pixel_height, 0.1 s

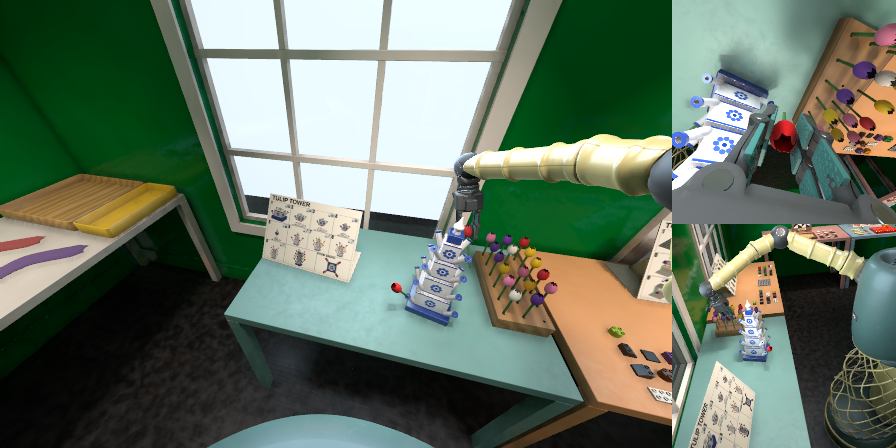R 465 533 640, 15 93 -33, 95 -23 -19, 27. Base. Camera 793, 0 61 79, 100 0 0

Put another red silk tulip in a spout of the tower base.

R446232232493499497497 B500500500
